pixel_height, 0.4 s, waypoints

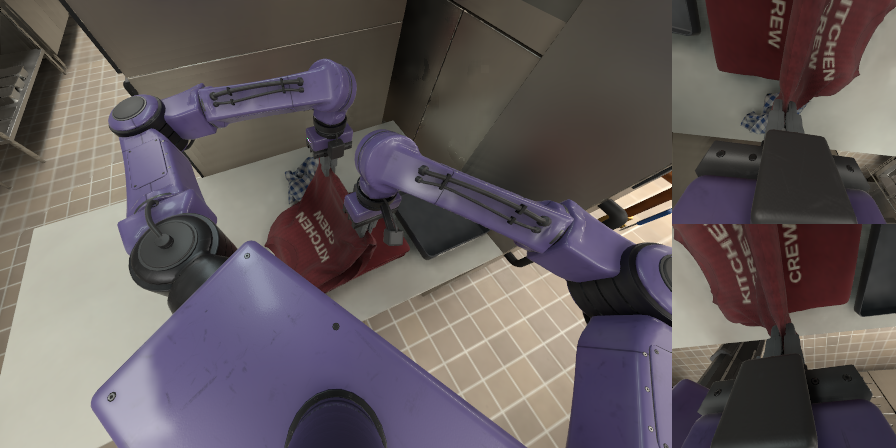R 62 450 228, -5 100 -2, 90 5 43, 7. L -20 451 404, -5 100 -2, -90 -5 -43, 6. Base. Head 36 62. Camera 676, 0 88 47, 100 0 0

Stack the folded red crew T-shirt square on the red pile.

R399230121486502530498 L365180121486502529498 E499500
